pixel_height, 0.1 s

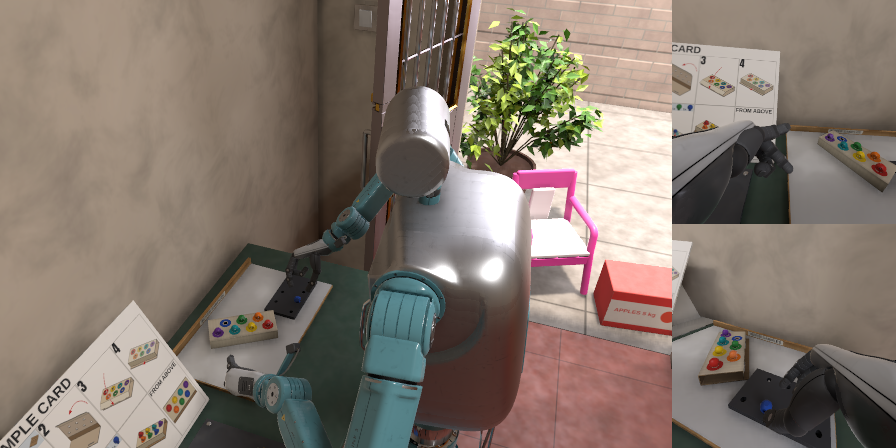R -84 1051 1203, -20 84 -51, -93 0 36, 21, tips 15 21 124, 15 72 125, 6 43 74. L -175 1013 855, 3 71 70, 100 0 -4, 0, tips 51 -87 90, 16 -57 126, 6 -44 74. Base. Camera 1117, 1 58 82, 100 -1 0

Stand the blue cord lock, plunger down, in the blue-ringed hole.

R299285063500500500498t500503500i500498500m500500500 Lt478544489i496503499m500500501
